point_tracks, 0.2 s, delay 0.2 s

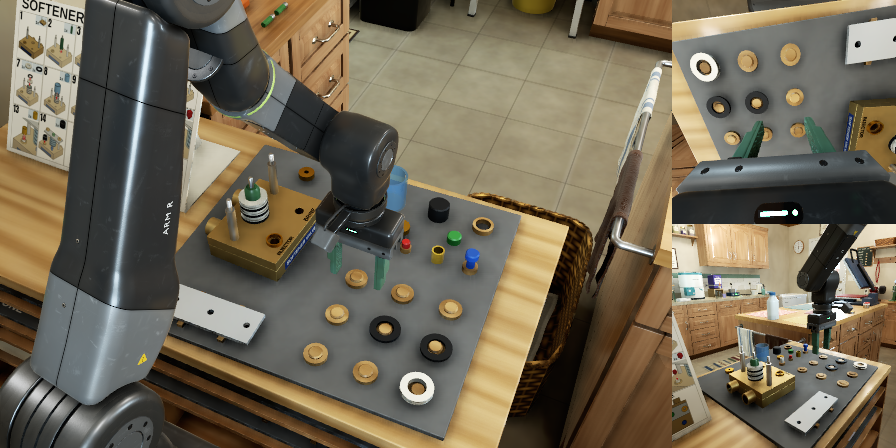R 31 69 979, 0 71 71, -90 -31 31, 58. Base. Camera 1677, -1 -71 -71
0: (358.7, 210.6, 0.894)
1: (381.6, 279.9, 0.967)
2: (332.5, 261.8, 0.991)
base: (0.000, 0.000, 0.000)

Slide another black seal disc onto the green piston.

0: (386.6, 254.6, 0.899)
1: (407.9, 320.4, 0.971)
2: (358.3, 301.5, 0.996)
